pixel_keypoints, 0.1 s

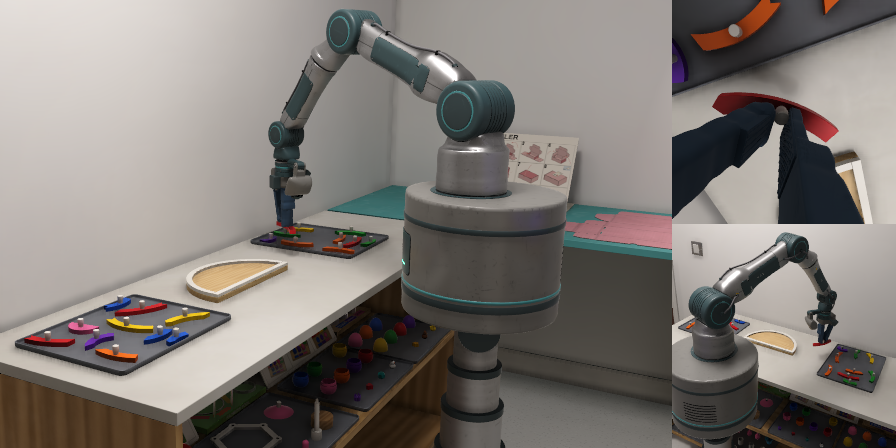R -140 -6 2109, -1 97 23, 46 21 -86, 10. Base. Camera 1332, 2 -97 -23

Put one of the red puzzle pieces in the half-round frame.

R439438471437502468442503474 B500500500
